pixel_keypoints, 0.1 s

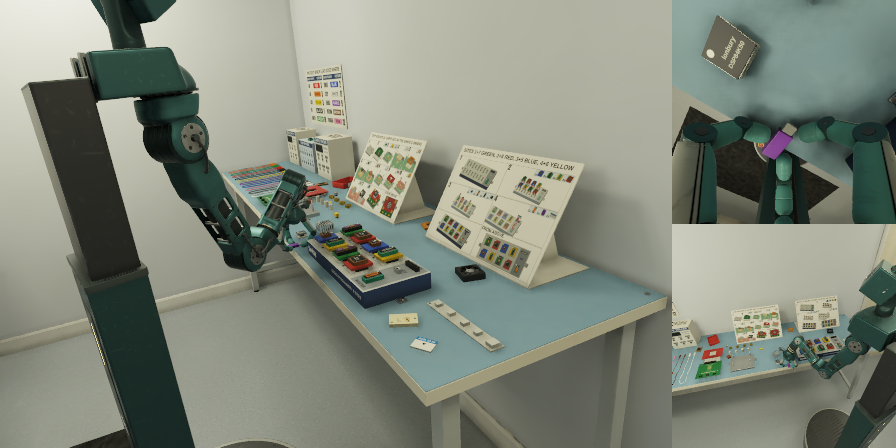R -130 78 1415, 12 94 33, 46 24 -86, 34, tips 0 -25 136, 23 13 136, -21 12 136. Base. Camera 509, -11 -94 -32

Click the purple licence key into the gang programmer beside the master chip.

R452478498456528495461533501t500501501i498499499m502498499 B500500500
